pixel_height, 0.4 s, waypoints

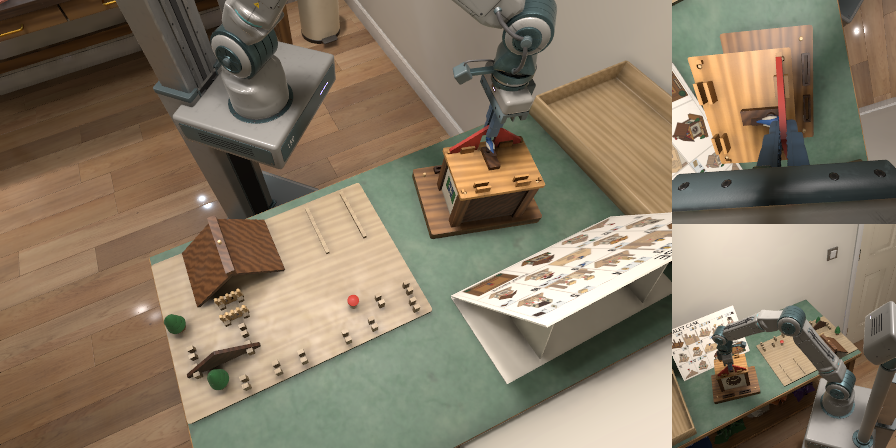R 271 634 565, 1 100 -2, -15 2 99, 6. Base. Camera 841, -5 87 49, 100 6 0

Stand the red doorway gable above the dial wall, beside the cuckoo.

R490128206500500500515 B500500501
